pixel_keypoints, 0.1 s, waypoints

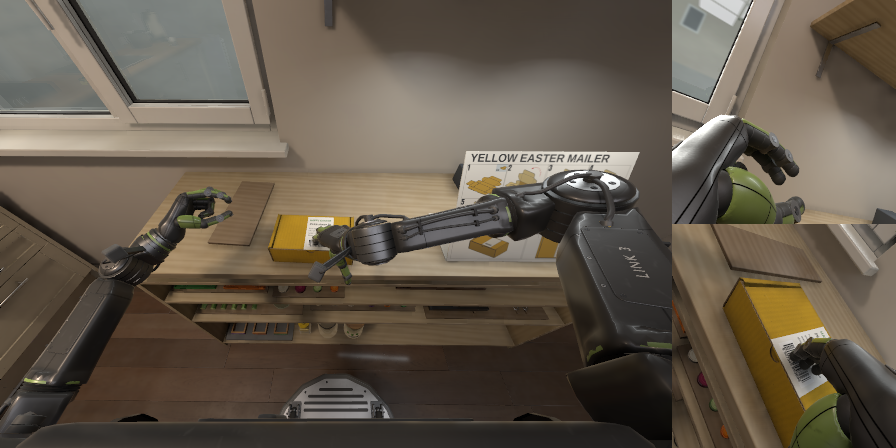R -11 93 568, -1 63 77, -57 -64 52, 96, tips 15 -21 118, 21 115 118, 4 115 120, -12 116 116, -28 113 96. L -258 -40 524, 93 -12 35, 17 98 -12, 18, tips 15 -30 124, 24 -63 126, 6 -63 125, -10 -40 66, -22 -39 60. Base. Head 0 49. Camera 1408, 0 -66 -75

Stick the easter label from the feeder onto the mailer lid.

R491515500509588475483542495t500500500i501500500m502483504r500500500l500500500 L329482501391483502389463500t500500500i500500499m500500500r500500500l500500500 E497497
